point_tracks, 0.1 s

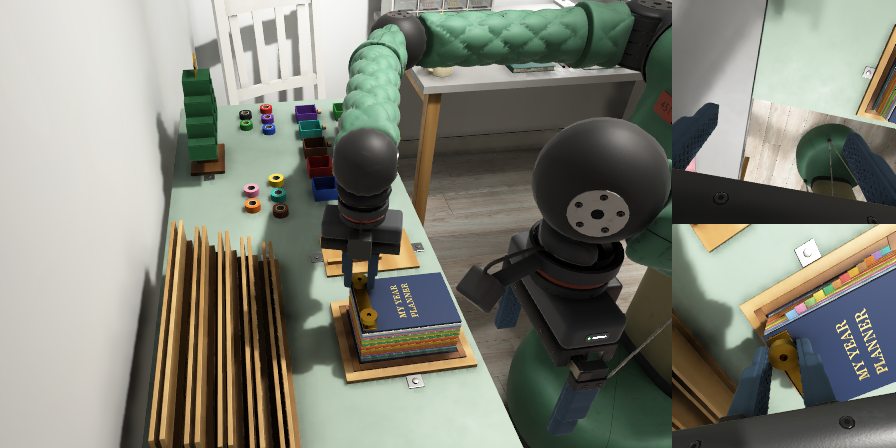R 36 83 850, -1 78 62, 99 8 -9, 23. L 184 132 524, 0 78 62, -16 -62 77, 110. Camera 684, 1 -78 -62
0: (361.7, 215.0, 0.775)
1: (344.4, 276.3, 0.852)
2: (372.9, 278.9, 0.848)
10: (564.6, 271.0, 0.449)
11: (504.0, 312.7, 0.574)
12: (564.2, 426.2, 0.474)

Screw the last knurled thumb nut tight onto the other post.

0: (362.5, 215.0, 0.777)
1: (349.5, 272.8, 0.859)
2: (369.2, 282.0, 0.843)
10: (564.5, 270.9, 0.449)
11: (504.0, 312.6, 0.574)
12: (564.1, 426.1, 0.474)
